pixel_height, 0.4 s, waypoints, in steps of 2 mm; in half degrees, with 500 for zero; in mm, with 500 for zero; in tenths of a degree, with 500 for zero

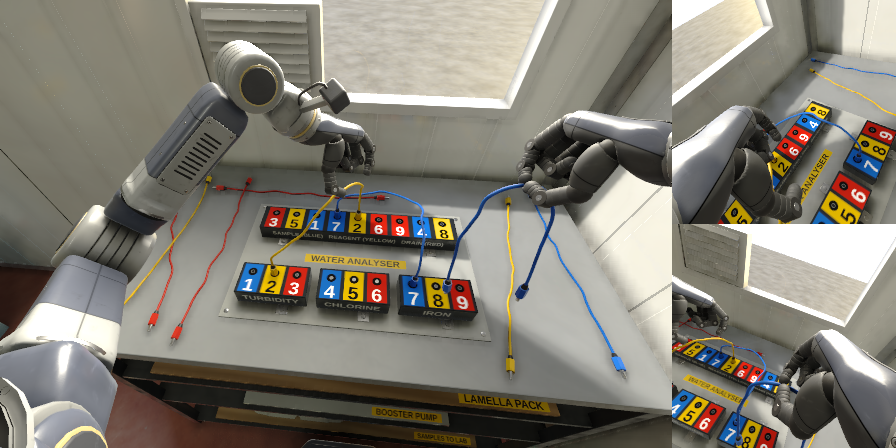R 227 238 284, -39 90 20, 7 -19 98, 0, tips 17 36 107, 19 50 108, 7 44 66, -10 42 58, -22 41 53. L 33 332 402, 26 94 -22, -62 -1 -78, 39, tips 15 -10 115, 15 -84 115, 6 -43 74, -10 -40 66, -21 -39 60. Base. Camera 1388, 0 73 68, 100 0 0

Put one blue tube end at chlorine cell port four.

R599133601505504504500t501505498i501495496m500500500r500500500l501499500 L416186528500500499501t500500500i500500500m501500500r500500499l500500500 B500500500
